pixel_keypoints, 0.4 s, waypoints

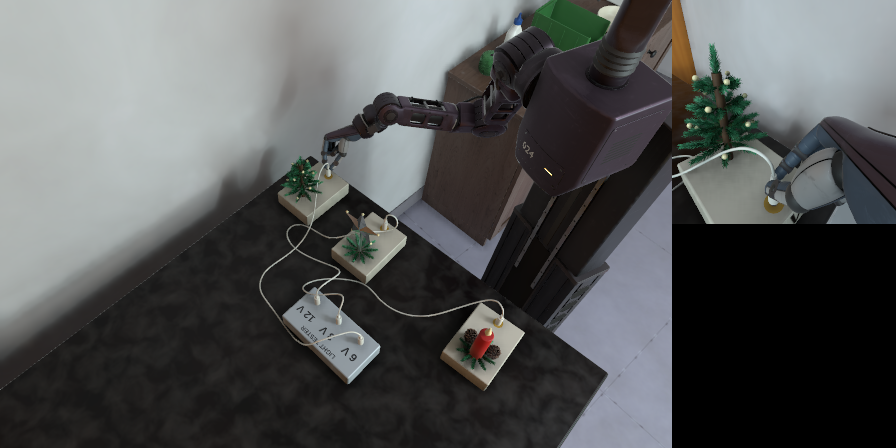R -17 -150 1314, -28 91 32, -93 -33 13, 0, tips 14 32 104, 13 47 105, 6 36 57, -8 34 51, -18 34 46. Base. Camera 2071, 0 -57 -82

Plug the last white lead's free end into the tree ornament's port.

R506345504496415504489411504t499506498i501493498m500501499r499501498l500501499 B500500500
